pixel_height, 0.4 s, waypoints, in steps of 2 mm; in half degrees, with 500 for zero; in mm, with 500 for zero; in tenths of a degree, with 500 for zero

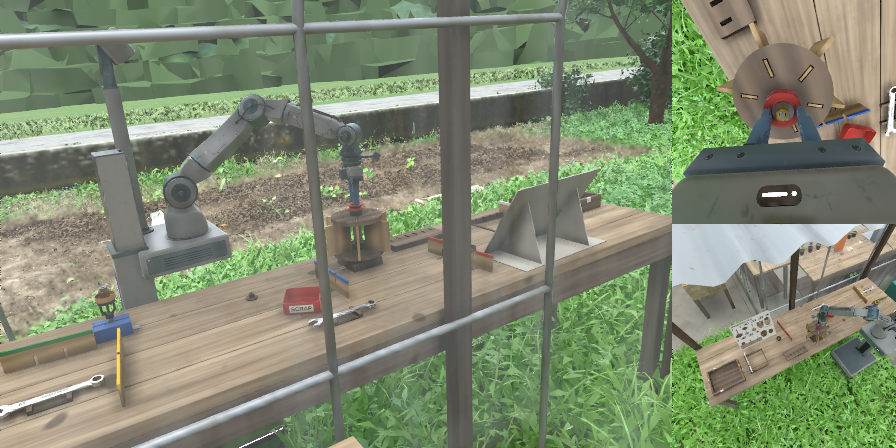R 28 422 1657, 0 100 1, 22 1 -98, 36. Base. Camera 1464, -3 29 96, 100 9 0

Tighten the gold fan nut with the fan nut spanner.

R352197528500469500500 B500500500
